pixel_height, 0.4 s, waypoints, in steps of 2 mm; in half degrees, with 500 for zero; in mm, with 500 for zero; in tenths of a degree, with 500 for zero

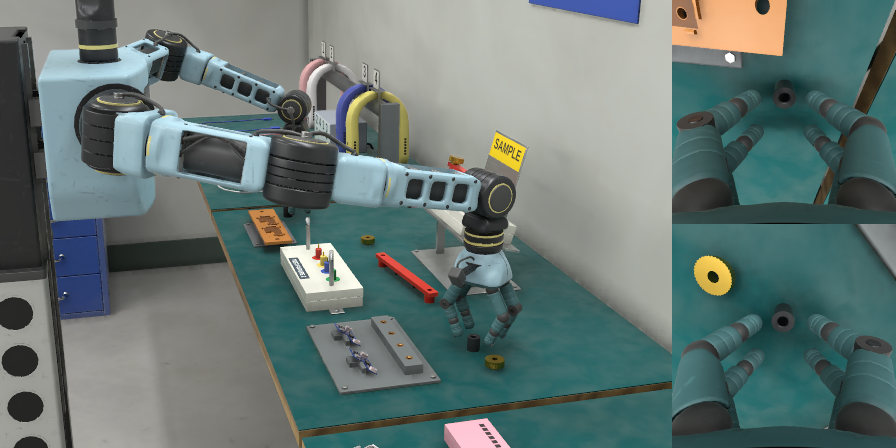R 222 608 1320, 0 100 0, -81 0 59, 39, tips 19 -27 131, 19 28 131, -19 28 131, -19 -28 131. L -92 608 1991, 0 100 0, -32 0 95, 39, tips 19 27 131, 19 -28 131, -19 -28 131, -19 28 132. Base. Camera 1436, 0 31 95, 100 0 0

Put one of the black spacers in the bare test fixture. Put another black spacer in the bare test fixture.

R478334409500500500463t500513500i500486500m500487500r500513500 L295207408500500500478t500488499i500514498m500514498r500485498 B500500500
